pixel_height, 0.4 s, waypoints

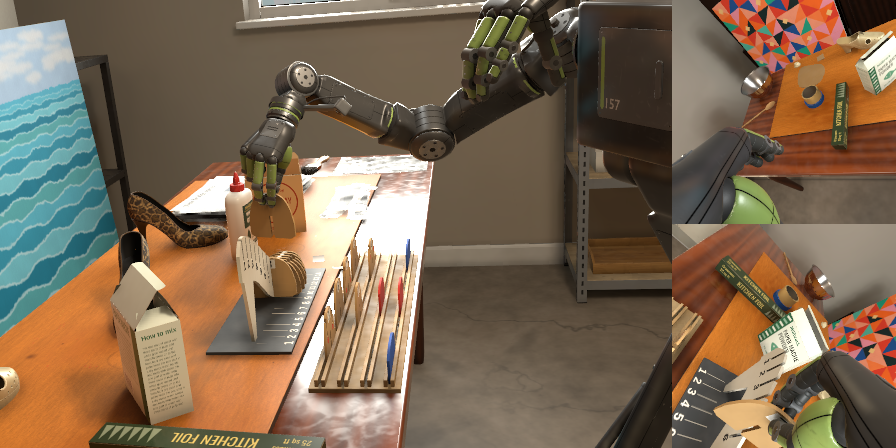R -150 381 1349, -21 98 0, -34 -7 -94, 0, tips 15 39 124, 24 53 125, 6 53 125, -10 43 56, -22 42 51. L 193 142 902, 0 100 0, 92 0 38, 96, tips 15 12 123, 21 -106 124, 4 -106 125, -13 -107 122, -28 -104 102. Base. Camera 625, -3 31 95, 100 8 0

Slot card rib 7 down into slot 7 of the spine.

R258207220499474501500t501510496i499495498m500495498r500499500l501500500 L514082484500500500500 B500500500
